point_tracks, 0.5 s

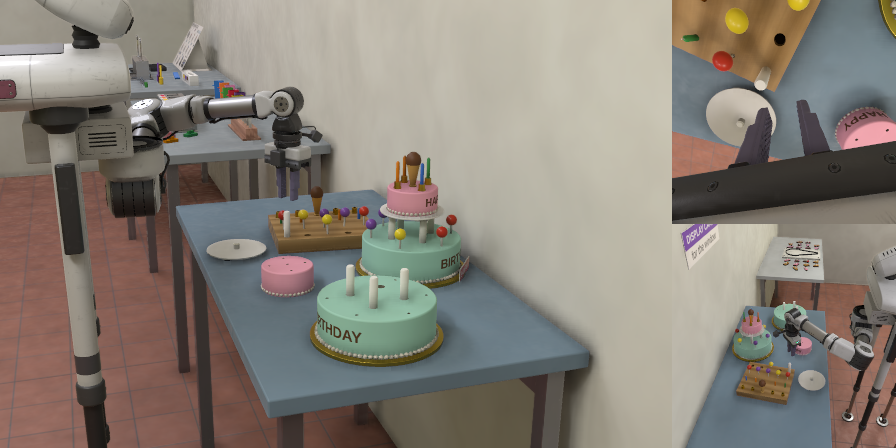R -116 -73 2046, 0 95 30, 77 19 -60, 28. Base. Camera 709, 0 -95 -30
0: (286.5, 144.3, 2.010)
1: (279.9, 191.3, 2.060)
2: (294.6, 194.6, 2.031)
base: (0.000, 0.000, 0.000)

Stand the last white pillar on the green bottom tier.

0: (285.3, 168.5, 2.060)
1: (278.9, 213.7, 2.111)
2: (293.2, 217.3, 2.082)
